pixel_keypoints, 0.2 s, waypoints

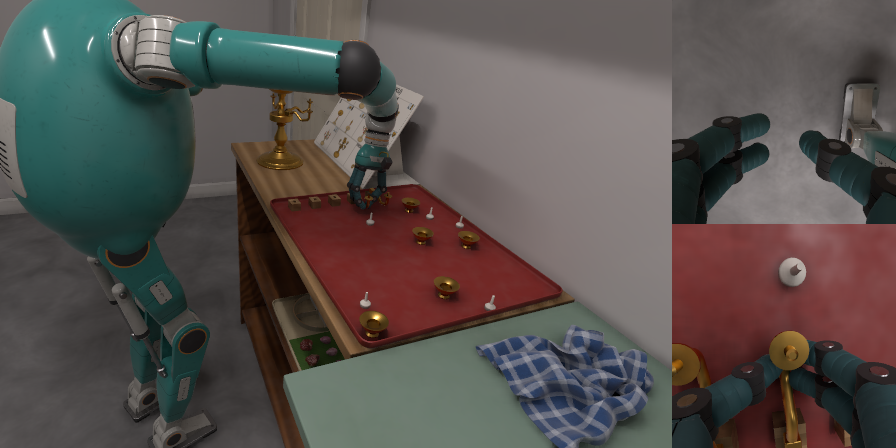R 73 -55 1087, -16 94 30, -90 -2 -43, 3, tips 0 -10 145, 12 10 146, -12 10 146. L -673 120 1527, -8 87 48, 70 39 -60, 20, tips 0 19 146, 12 -18 147, -12 -18 147. Base. Camera 1314, 8 -88 -48

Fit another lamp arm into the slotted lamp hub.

R537397498531465498525466501t500515493i500488495m500488495 L307505500315553498308544502t500500500i500500500m500500500 B500500500
